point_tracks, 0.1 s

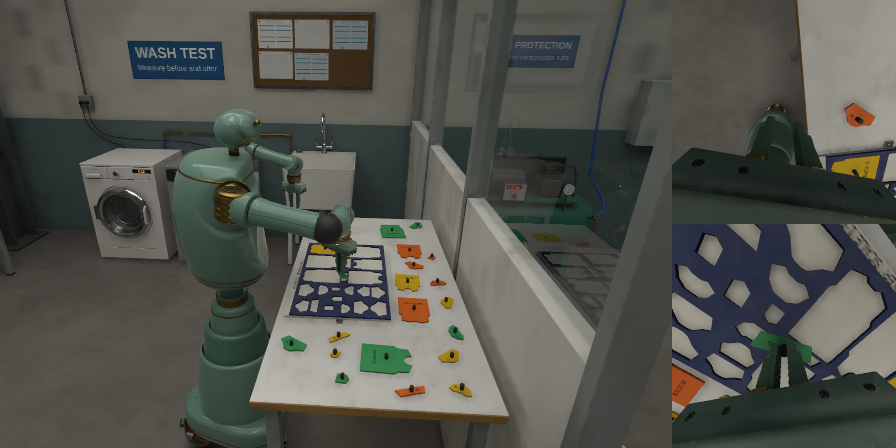R 19 166 1552, -1 93 38, -75 -26 61, 11. L -204 -93 2031, -1 92 40, 90 18 -39, 26. Base. Camera 827, 1 -92 -39
0: (340.5, 238.0, 1.507)
1: (343.0, 268.3, 1.542)
2: (336.9, 265.7, 1.561)
10: (293.1, 180.9, 1.983)
11: (297.8, 205.0, 2.022)
12: (289.7, 203.4, 2.040)
base: (0.000, 0.000, 0.000)

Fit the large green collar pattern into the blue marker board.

0: (344.4, 231.0, 1.564)
1: (345.4, 260.0, 1.603)
2: (342.2, 258.1, 1.617)
10: (293.0, 180.9, 1.983)
11: (297.7, 205.0, 2.022)
12: (289.7, 203.4, 2.040)
